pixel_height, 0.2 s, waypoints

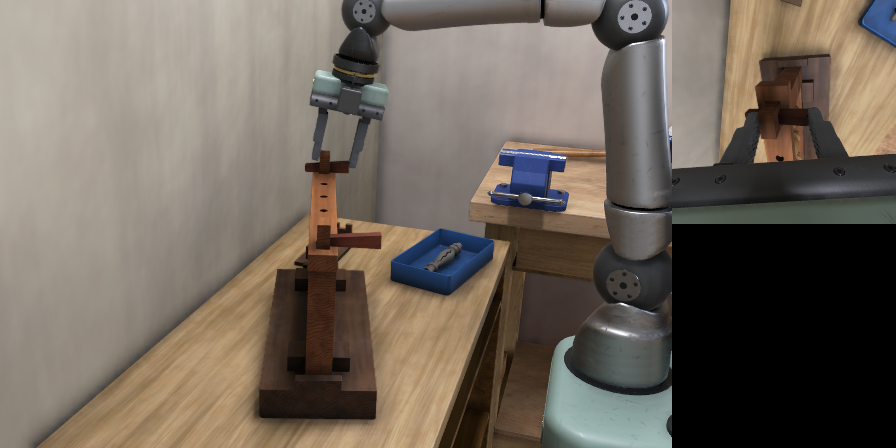R 6 320 1179, -19 98 0, 98 19 1, 47. Base. Camera 568, 1 34 94, 100 -2 0

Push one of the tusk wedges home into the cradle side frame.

R333156247500500500493 B500500500
